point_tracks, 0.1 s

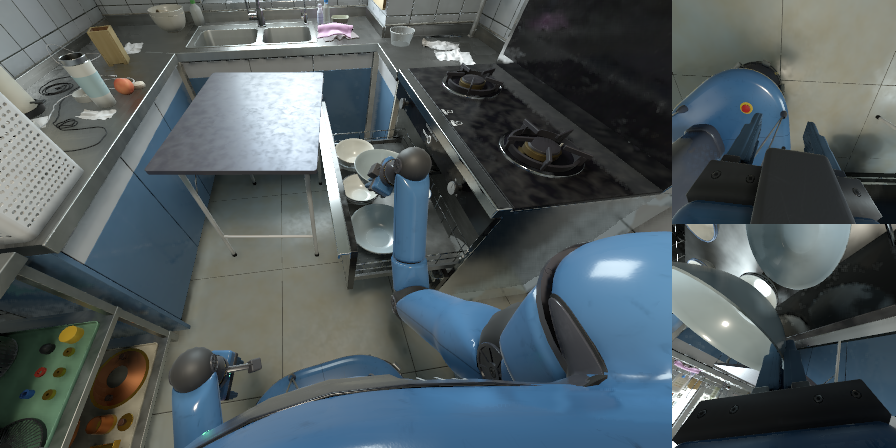R 108 -121 740, -25 2 97, -44 89 -14, 8. L -266 403 637, 0 59 81, 0 -81 59, 60. Base. Head -15 53. Camera 878, 0 -60 -80
0: (389.1, 174.6, 0.624)
1: (372.7, 179.2, 0.742)
2: (368.7, 187.3, 0.738)
10: (215.0, 373.2, 0.540)
11: (236.7, 359.8, 0.660)
12: (229.2, 396.1, 0.613)
base: (0.000, 0.000, 0.000)
head: (-0.261, 0.925)

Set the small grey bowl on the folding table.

0: (380.6, 156.3, 0.611)
1: (364.3, 164.3, 0.728)
2: (361.5, 170.2, 0.725)
10: (214.9, 373.4, 0.540)
11: (236.6, 359.9, 0.660)
12: (229.2, 396.2, 0.613)
